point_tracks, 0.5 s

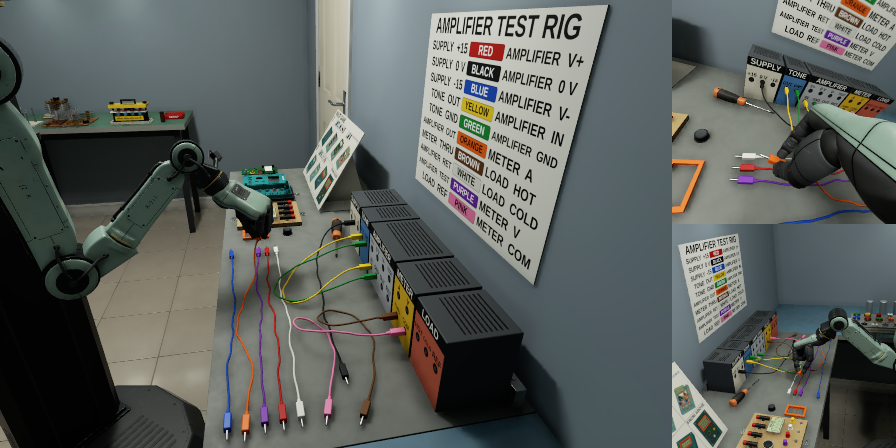R -198 24 1051, 4 76 65, 98 10 -18, 0, tips 20 43 148, 22 68 151, 8 54 76, -13 51 68. Base. Camera 576, 1 -90 -44
0: (249.7, 194.6, 0.973)
1: (254.3, 231.8, 1.053)
2: (261.7, 232.6, 1.050)
3: (0.020, 0.043, 0.148)
4: (0.022, 0.068, 0.151)
5: (0.008, 0.054, 0.076)
6: (-0.013, 0.051, 0.068)
base: (0.000, 0.000, 0.000)

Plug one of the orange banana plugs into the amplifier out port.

0: (272.3, 191.7, 0.906)
1: (282.4, 231.1, 0.987)
2: (288.9, 233.2, 0.976)
3: (0.023, 0.062, 0.141)
4: (0.025, 0.049, 0.144)
5: (0.008, 0.053, 0.077)
